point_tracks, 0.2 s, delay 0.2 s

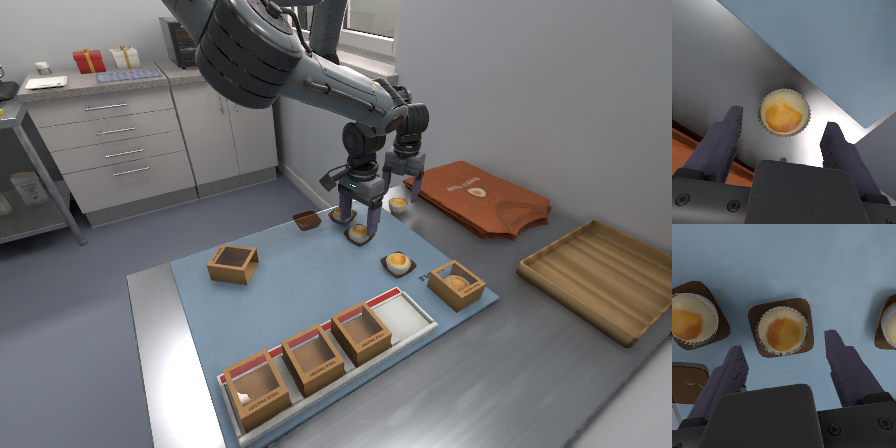R 54 -6 785, -1 81 59, 70 43 -57, 73. L 178 -86 924, -1 80 59, -88 -30 38, 74. Base. Camera 532, 1 -80 -59
0: (360.4, 175.4, 0.714)
1: (343.5, 212.4, 0.811)
2: (372.6, 229.0, 0.758)
10: (404.7, 152.1, 0.852)
11: (383.0, 187.8, 0.942)
12: (415.1, 196.6, 0.906)
base: (0.000, 0.000, 0.000)

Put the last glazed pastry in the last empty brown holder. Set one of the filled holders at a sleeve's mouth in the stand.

0: (358.0, 188.9, 0.728)
1: (341.8, 223.2, 0.827)
2: (370.0, 240.6, 0.773)
10: (403.1, 161.2, 0.868)
11: (387.1, 196.9, 0.951)
12: (407.9, 202.7, 0.928)
